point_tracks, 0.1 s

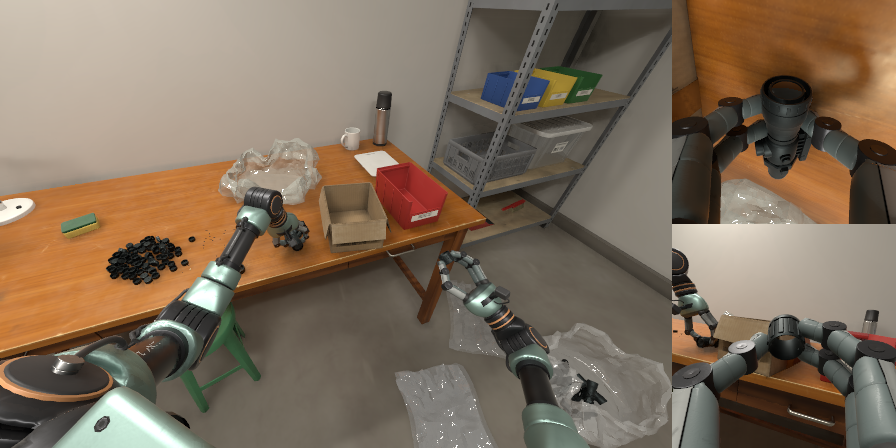R 285 96 682, -58 -74 33, 81 -50 30, 21, tips 0 -19 145, 12 20 147, -12 18 146. L -130 52 857, 19 44 88, -86 50 -7, 24, tips 0 21 145, 12 -21 146, -12 -19 146. Head 25 40. Camera 1373, 0 -76 -65
0: (483.6, 300.6, 0.642)
1: (441.8, 265.3, 0.675)
2: (452.9, 256.5, 0.688)
3: (0.000, -0.019, 0.145)
4: (0.012, 0.020, 0.147)
5: (-0.012, 0.018, 0.146)
10: (280.2, 222.4, 0.752)
11: (288.0, 242.7, 0.856)
12: (300.0, 235.8, 0.859)
13: (0.000, 0.021, 0.145)
14: (0.012, -0.021, 0.146)
15: (-0.012, -0.019, 0.146)
head: (0.435, 0.699)

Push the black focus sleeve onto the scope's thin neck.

0: (483.6, 300.6, 0.642)
1: (443.9, 263.7, 0.678)
2: (451.0, 258.1, 0.686)
3: (0.000, 0.005, 0.134)
4: (0.012, -0.003, 0.137)
5: (-0.012, -0.003, 0.138)
10: (280.5, 222.5, 0.753)
11: (290.4, 241.6, 0.857)
12: (298.2, 237.0, 0.859)
13: (0.000, -0.009, 0.130)
14: (0.012, 0.006, 0.134)
15: (-0.012, 0.004, 0.136)
